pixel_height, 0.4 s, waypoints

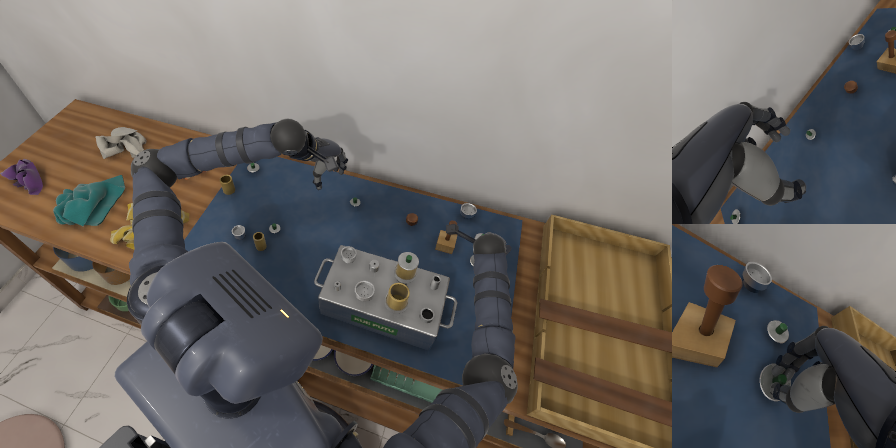R 401 992 600, 0 100 0, 61 0 79, 7, tips 15 36 125, 24 57 125, 6 59 125, -10 40 65, -21 39 59. L -25 759 705, -1 100 0, -66 0 -75, 59, tips 15 -9 124, 24 -84 125, 6 -84 125, -10 -40 66, -21 -39 59. Base. Camera 1029, -1 81 59, 100 1 0

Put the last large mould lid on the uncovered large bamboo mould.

R480253073500496500493t501508498i499496498m500495498r500500496l501500496 L328176270500500500501t500500500i500500500m500500500r500500500l500500500 B500500500
